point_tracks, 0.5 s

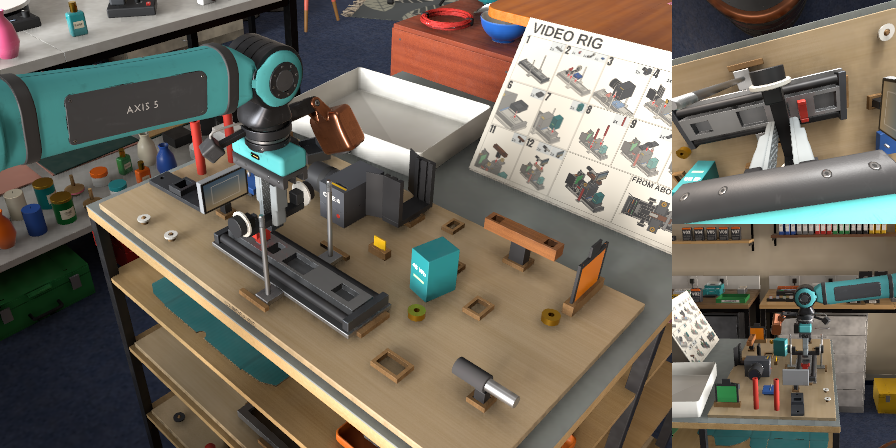R -94 -17 1008, 1 82 57, -71 -40 58, 17. Base. Camera 665, -1 -82 -57
0: (266.7, 140.5, 0.940)
1: (280.2, 216.8, 0.998)
2: (264.0, 207.2, 1.019)
base: (0.000, 0.000, 0.000)

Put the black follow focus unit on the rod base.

0: (267.9, 162.6, 0.960)
1: (277.4, 233.7, 1.023)
2: (268.8, 228.4, 1.034)
